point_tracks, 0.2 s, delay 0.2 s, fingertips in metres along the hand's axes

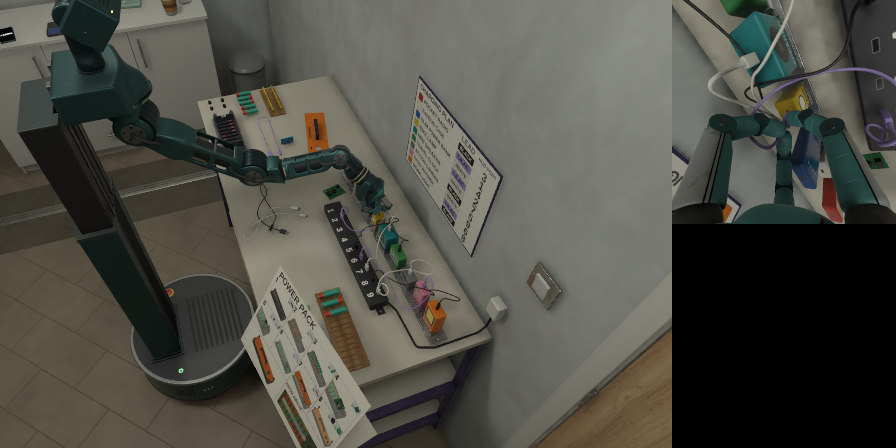R 140 -51 1597, 32 56 77, -77 -32 55, 3, tips 0 -7 135, 11 6 153, -9 5 137. Base. Camera 1298, 1 -64 -77
0: (367.9, 185.2, 1.505)
1: (380.3, 208.7, 1.591)
2: (374.6, 206.6, 1.603)
3 thumb: (0.000, -0.007, 0.135)
4 index: (0.011, 0.006, 0.153)
5 middle: (-0.009, 0.005, 0.137)
base: (0.000, 0.000, 0.000)

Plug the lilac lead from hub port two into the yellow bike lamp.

0: (369.9, 184.6, 1.508)
1: (380.6, 208.7, 1.595)
2: (375.6, 206.8, 1.605)
3 thumb: (0.000, 0.004, 0.127)
4 index: (0.007, 0.004, 0.150)
5 middle: (0.007, -0.004, 0.123)
